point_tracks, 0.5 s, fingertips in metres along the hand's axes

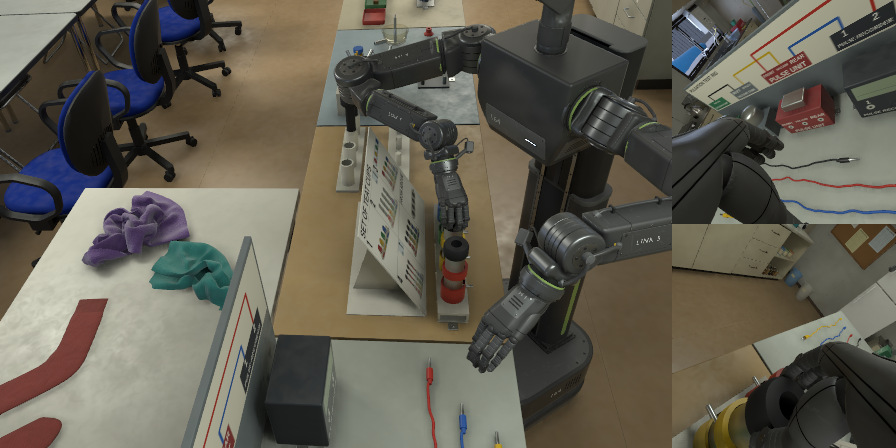R 278 -12 1386, 6 76 65, 25 62 -74, 44, tips 17 11 105, 20 68 106, 2 68 106, -12 59 102, -23 58 92. L 255 186 933, 8 73 67, 86 -39 32, 81, tips 13 10 103, 18 -89 104, 3 -90 105, -11 -90 102, -24 -88 86. Base. Camera 1140, -8 -74 -67
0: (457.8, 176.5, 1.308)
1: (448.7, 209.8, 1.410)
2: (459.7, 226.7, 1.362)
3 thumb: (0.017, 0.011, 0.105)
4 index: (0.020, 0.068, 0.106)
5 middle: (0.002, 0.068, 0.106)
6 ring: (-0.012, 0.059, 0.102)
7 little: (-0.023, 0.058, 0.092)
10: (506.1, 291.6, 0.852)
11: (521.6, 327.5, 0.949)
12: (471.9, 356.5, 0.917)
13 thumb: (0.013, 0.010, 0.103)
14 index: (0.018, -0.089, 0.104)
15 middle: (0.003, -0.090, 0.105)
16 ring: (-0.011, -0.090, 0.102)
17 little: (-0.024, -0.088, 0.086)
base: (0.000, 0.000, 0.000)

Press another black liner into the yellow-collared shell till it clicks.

0: (451.1, 160.0, 1.283)
1: (442.5, 193.2, 1.390)
2: (453.3, 213.4, 1.334)
3 thumb: (0.016, 0.003, 0.104)
4 index: (0.019, 0.075, 0.106)
5 middle: (0.002, 0.074, 0.105)
6 ring: (-0.013, 0.068, 0.102)
7 little: (-0.023, 0.068, 0.092)
10: (506.2, 291.6, 0.852)
11: (521.6, 327.4, 0.950)
12: (472.0, 356.5, 0.917)
